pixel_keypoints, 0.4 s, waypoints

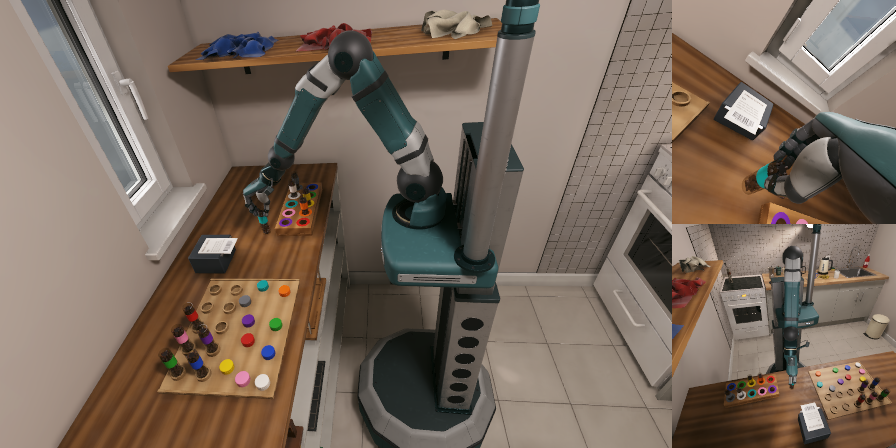R -248 -39 1209, 9 78 62, -93 -16 34, 20, tips 15 28 124, 21 63 125, 4 63 126. Base. Camera 870, -10 -78 -62

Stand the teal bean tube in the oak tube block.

R435397593444443588439441587t501517495i499491497m500494498 B500500500
